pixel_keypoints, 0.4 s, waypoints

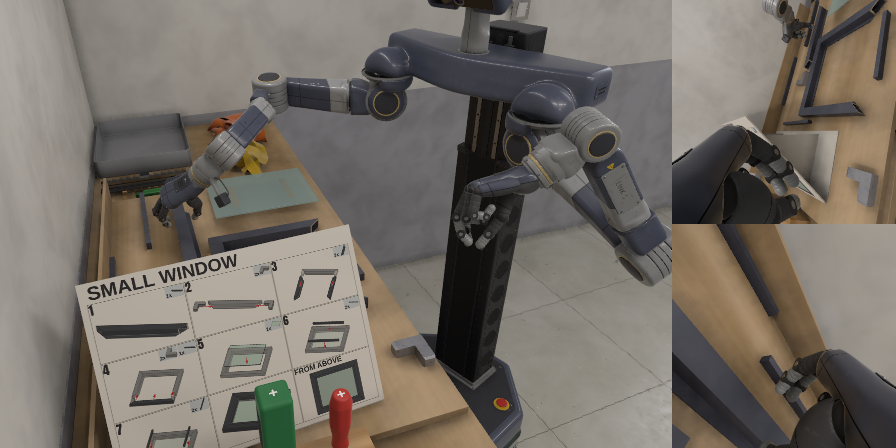R -376 -14 1323, -16 54 83, -94 19 -30, 48, tips 15 15 124, 24 78 125, 6 79 125, -10 41 65, -22 39 59. L 231 25 905, -26 95 18, 93 29 -22, 5, tips 15 -37 125, 24 -57 125, 6 -57 125, -10 -41 66, -21 -39 59. Base. Camera 749, -1 -86 -51

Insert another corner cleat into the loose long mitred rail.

R344473518363509517333518517t500499500i500500500m500500500r500500499l500500500 L659417500645525499629517501t500501500i500500499m500500499r500500500l500500500
